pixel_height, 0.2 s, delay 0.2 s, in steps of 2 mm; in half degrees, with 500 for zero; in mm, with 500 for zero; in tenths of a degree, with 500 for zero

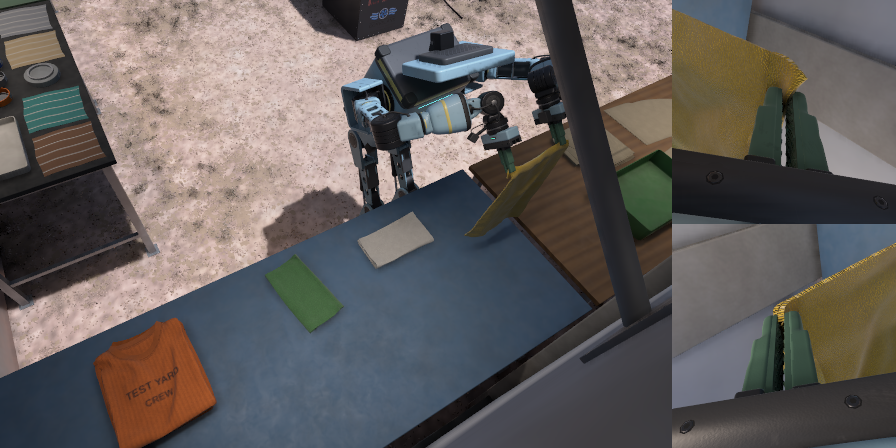R 595 1012 907, 41 64 -65, -34 76 55, 4. L 790 1012 1032, 41 64 -65, 34 -77 -54, 6. Base. Camera 2323, 5 83 56, 100 -6 0

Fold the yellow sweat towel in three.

R513180642500500500498 L563153642500500500502 B500500500
